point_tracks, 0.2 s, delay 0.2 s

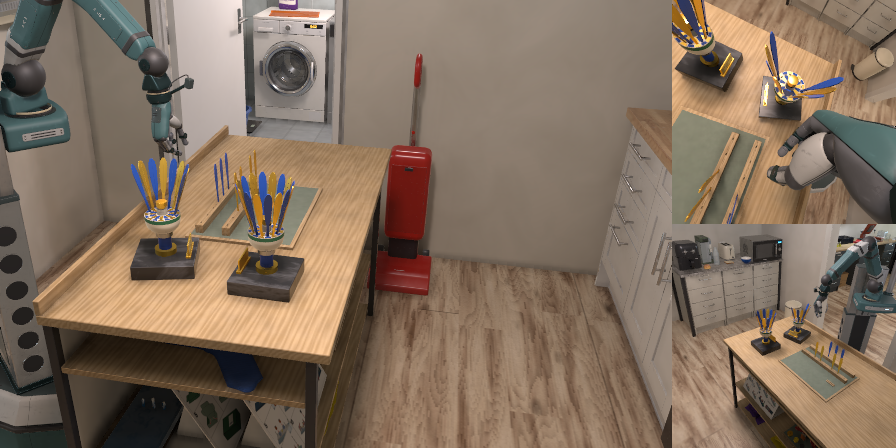R -424 -212 1771, 36 50 79, -37 85 -37, 9, tips 15 30 124, 15 64 125, 7 44 74. Base. Camera 882, 3 -89 -45
0: (155.0, 118.2, 1.676)
1: (182.8, 141.3, 1.776)
2: (177.9, 149.9, 1.766)
3: (0.015, 0.030, 0.124)
4: (0.015, 0.064, 0.125)
5: (0.007, 0.044, 0.074)
base: (0.000, 0.000, 0.000)

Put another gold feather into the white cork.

0: (170.2, 118.6, 1.706)
1: (192.7, 140.9, 1.813)
2: (190.4, 149.5, 1.799)
3: (0.015, 0.030, 0.125)
